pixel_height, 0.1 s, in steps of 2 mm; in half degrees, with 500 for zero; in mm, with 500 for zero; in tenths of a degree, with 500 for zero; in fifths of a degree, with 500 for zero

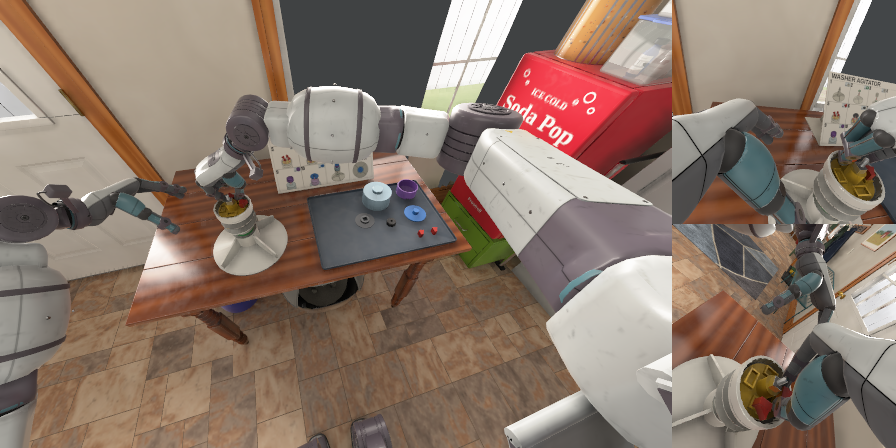R -297 445 458, -7 97 24, -98 -3 -17, 5, tips 22 40 152, 24 75 155, 9 56 78. L -431 445 410, 67 71 21, 31 0 -95, 119, tips 21 14 152, 30 -130 154, 6 -130 154. Base. Head -17 51. Camera 1403, 0 78 63, 100 0 0

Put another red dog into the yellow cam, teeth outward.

R230195479491500497495t502513496i502487496m500500500 L175207479t500500500i500500500m500500500 B500500500
